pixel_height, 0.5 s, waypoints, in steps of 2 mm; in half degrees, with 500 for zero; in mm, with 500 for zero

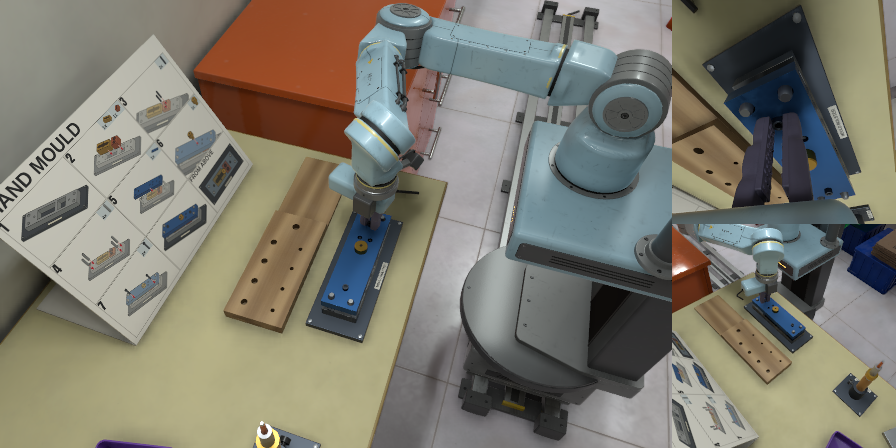R 58 715 569, 0 100 0, 83 0 -55, 8. Camera 1520, 0 79 62, 100 1 0

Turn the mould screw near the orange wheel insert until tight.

R369221402499625500492
